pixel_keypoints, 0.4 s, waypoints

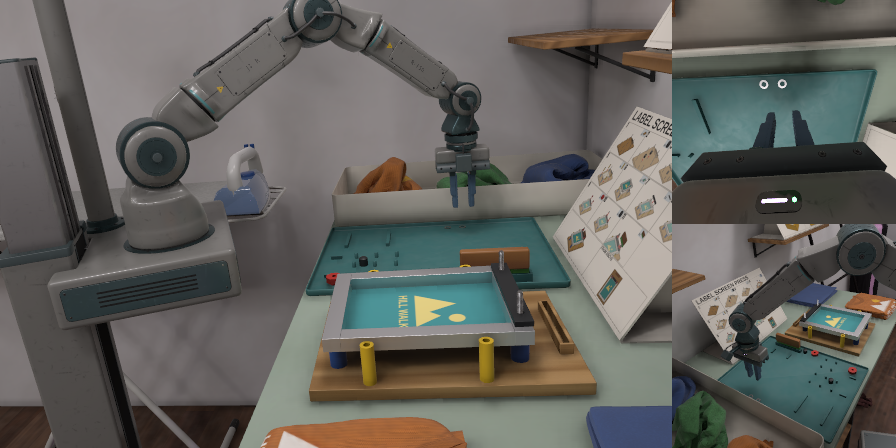R 282 -51 1255, 10 94 32, 99 -7 -12, 24. Base. Camera 1256, -10 -94 -32

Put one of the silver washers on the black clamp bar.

R621393532613471531633469531 B500500500
